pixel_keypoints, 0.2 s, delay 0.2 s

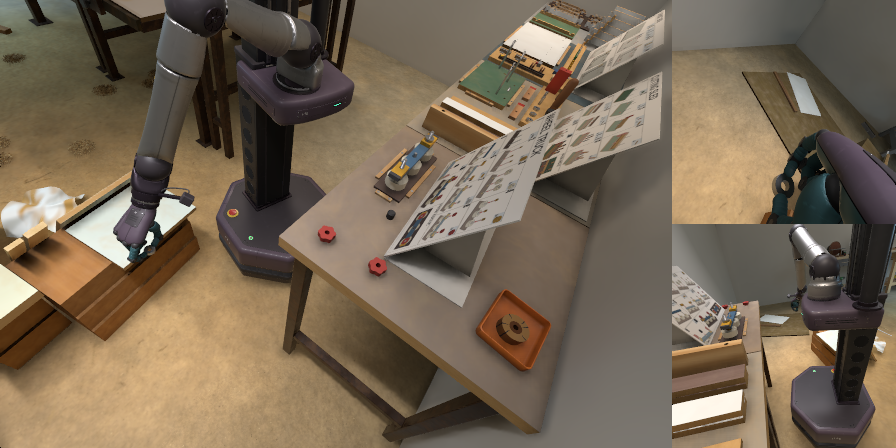R -481 71 838, -17 60 78, -36 70 -62, 11, tips 18 28 107, 18 64 108, 6 45 65, -10 43 57, -22 41 53. Base. Camera 1412, 17 -60 -78

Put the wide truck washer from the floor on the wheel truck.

R292479451311520453306530461t500502499i501494497m500499501r500500500l500500500 B500500500
